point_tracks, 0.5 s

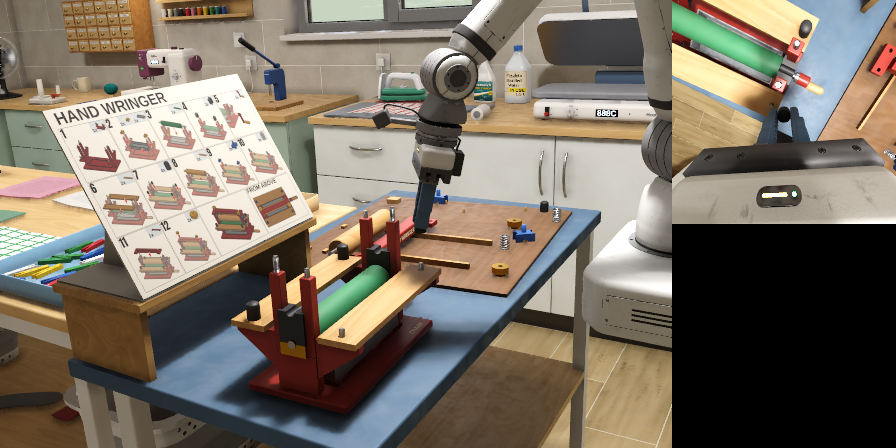R 133 -9 1144, -15 94 31, 0 -31 95, 18. Base. Camera 528, -6 -95 -30
0: (434.6, 142.2, 1.107)
1: (421.4, 220.7, 1.126)
2: (418.9, 213.4, 1.162)
base: (0.000, 0.000, 0.000)

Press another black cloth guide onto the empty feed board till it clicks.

0: (435.4, 167.2, 1.094)
1: (421.5, 244.3, 1.120)
2: (420.1, 240.1, 1.139)
